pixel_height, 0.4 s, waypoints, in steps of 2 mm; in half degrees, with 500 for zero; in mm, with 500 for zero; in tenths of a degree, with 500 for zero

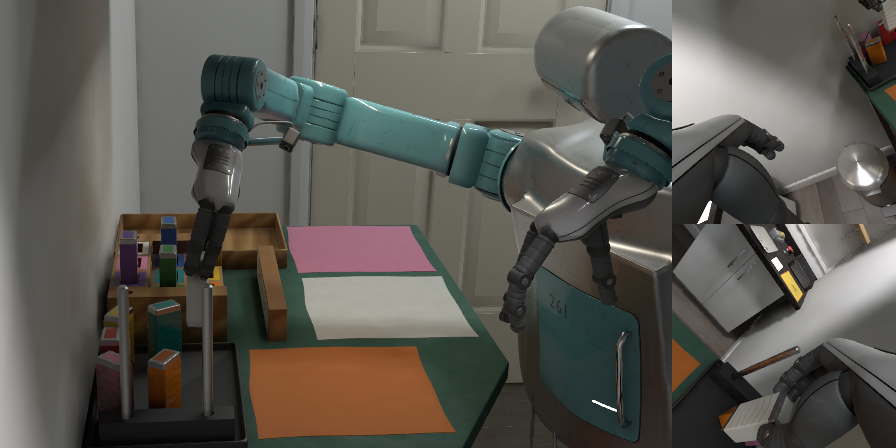R -141 426 1102, -23 97 -4, 5 -3 -100, 33, tips 15 23 124, 21 70 126, 4 71 125. L 230 372 882, 0 100 0, 88 0 47, 96, tips 15 12 123, 21 -106 124, 4 -106 125. Base. Camera 1416, 1 32 95, 100 -4 0

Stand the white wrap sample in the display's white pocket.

R184201506496485502485t501513497i499491498m500495498 L560303522500500500500 B500500500
